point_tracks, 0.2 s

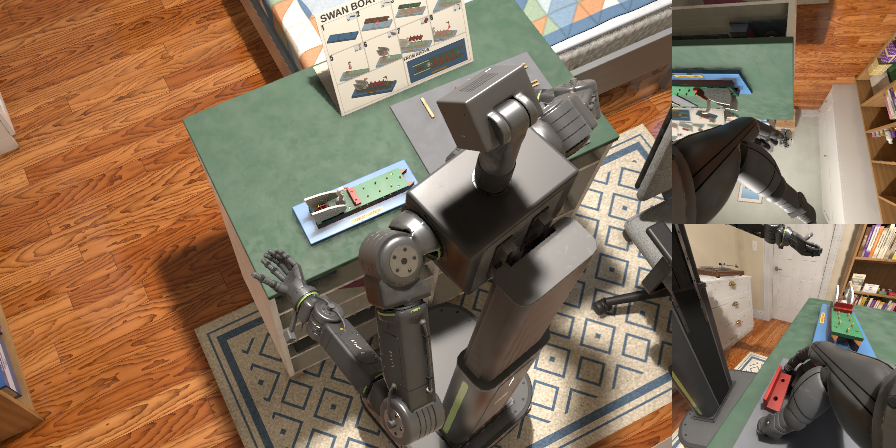R 340 -102 2103, 28 82 50, -90 41 -18, 44, tips 13 0 104, 13 78 105, 6 36 62, -8 34 55, -18 33 50. L -166 97 1779, -86 -51 -3, -14 29 -95, 81, tips 13 10 103, 18 -89 104, 3 -90 105, -11 -90 102, -24 -88 86. Base. Camera 1866, -3 -44 -90
0: (455.2, 144.3, 2.043)
1: (475.0, 179.2, 2.109)
2: (453.8, 189.0, 2.097)
3: (0.013, 0.000, 0.104)
4: (0.013, 0.078, 0.105)
5: (0.006, 0.036, 0.062)
6: (-0.008, 0.034, 0.055)
7: (-0.018, 0.033, 0.050)
10: (306.5, 294.3, 1.782)
11: (254.8, 274.6, 1.731)
12: (265.3, 259.0, 1.826)
13: (0.013, 0.010, 0.103)
14: (0.018, -0.089, 0.104)
15: (0.003, -0.090, 0.105)
16: (-0.011, -0.090, 0.102)
17: (-0.024, -0.088, 0.086)
base: (0.000, 0.000, 0.000)

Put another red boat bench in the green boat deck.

0: (455.4, 144.1, 2.043)
1: (474.8, 179.3, 2.108)
2: (454.1, 188.8, 2.097)
3: (0.013, 0.002, 0.104)
4: (0.012, 0.076, 0.105)
10: (306.5, 294.3, 1.782)
11: (254.7, 274.6, 1.731)
12: (265.2, 259.0, 1.826)
15: (0.003, -0.089, 0.105)
